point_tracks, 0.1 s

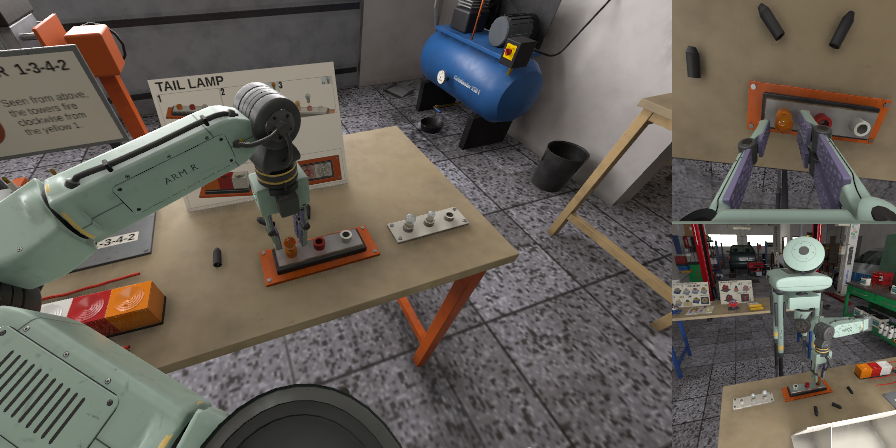R -92 24 568, 0 68 73, 90 -32 30, 35. Base. Camera 1316, 0 -68 -73
0: (279.2, 187.9, 0.480)
1: (274.1, 240.5, 0.559)
2: (301.1, 230.9, 0.576)
base: (0.000, 0.000, 0.000)

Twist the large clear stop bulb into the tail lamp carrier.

0: (289.1, 170.4, 0.463)
1: (281.6, 229.1, 0.539)
2: (310.6, 216.0, 0.562)
